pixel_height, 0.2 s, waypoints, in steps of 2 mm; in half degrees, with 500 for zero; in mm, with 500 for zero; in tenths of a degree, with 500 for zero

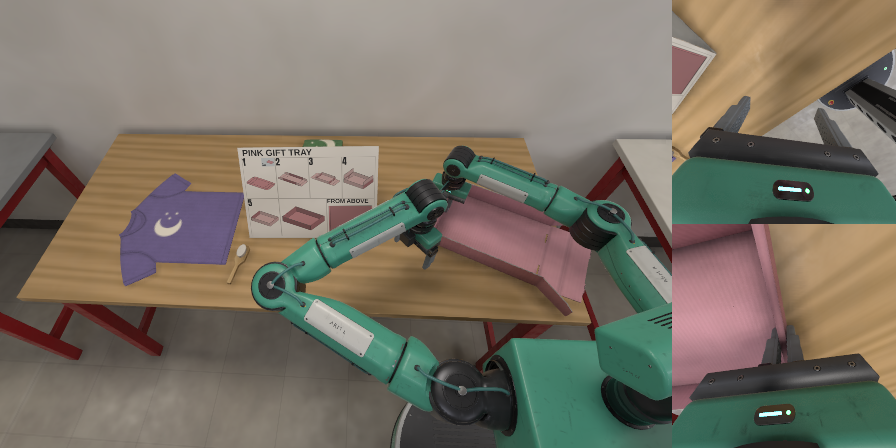R 322 934 723, 0 100 0, -87 0 49, 9. L 170 808 483, -1 100 -1, 60 0 -80, 96. Base. Camera 1777, -3 81 58, 100 4 0

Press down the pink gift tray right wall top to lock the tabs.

R441211422499484499498 L411250485500500500500 B500500500
